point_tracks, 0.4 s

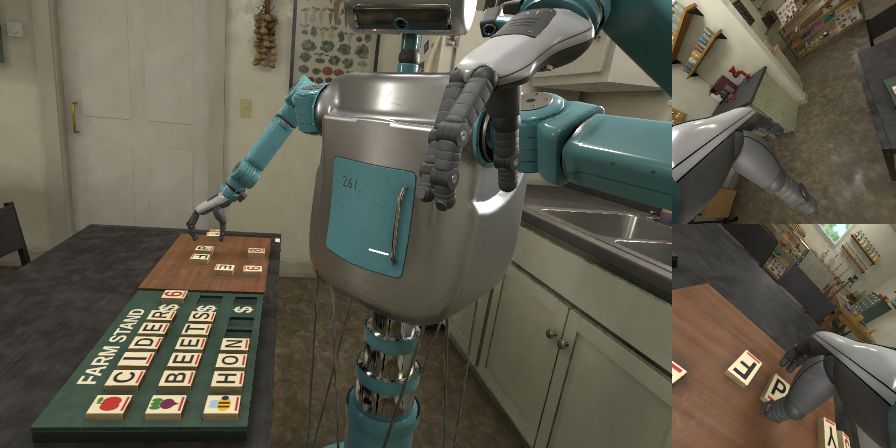R -382 38 1281, -9 96 27, -99 -6 -9, 60, tips 15 9 125, 21 84 125, 4 84 125. L 113 -33 348, -9 96 27, 73 -12 68, 96, tips 15 12 123, 21 -106 124, 4 -106 125. Base. Camera 1234, 9 -96 -27
0: (207.4, 196.4, 1.248)
1: (220.7, 236.4, 1.284)
2: (193.5, 234.8, 1.277)
3: (0.015, 0.009, 0.125)
4: (0.021, 0.084, 0.125)
5: (0.004, 0.084, 0.125)
10: (502.9, 21.5, 0.316)
11: (507.1, 178.1, 0.387)
12: (434.0, 186.4, 0.309)
13: (0.015, 0.012, 0.123)
14: (0.021, -0.106, 0.124)
15: (0.004, -0.106, 0.125)
base: (0.000, 0.000, 0.000)

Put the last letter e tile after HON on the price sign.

0: (219.2, 207.5, 1.171)
1: (233.1, 249.7, 1.207)
2: (204.0, 248.1, 1.199)
4: (0.021, 0.083, 0.125)
5: (0.004, 0.085, 0.125)
10: (503.0, 21.5, 0.316)
11: (507.1, 178.2, 0.387)
12: (433.9, 186.7, 0.308)
